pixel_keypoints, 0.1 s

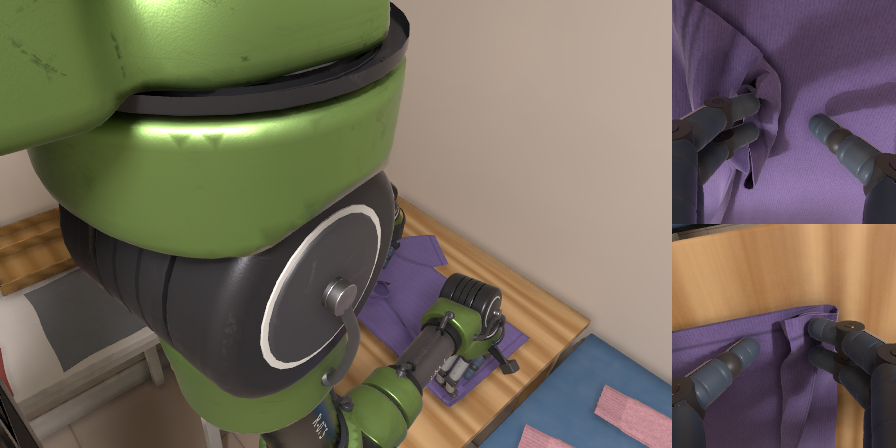R 225 282 930, -14 82 56, -79 25 -55, 35, tips 0 -27 146, 12 26 147, -12 25 147. L 89 97 1143, -13 82 55, 70 -32 64, 36, tips 0 27 146, 12 -26 147, -12 -26 147. Base. Camera 819, 5 -78 -63

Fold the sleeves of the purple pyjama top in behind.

R645653496636710500615732498t500500500i500501500m500500500 L552490498552547501533564498t500500500i500500500m500500500 B500500500
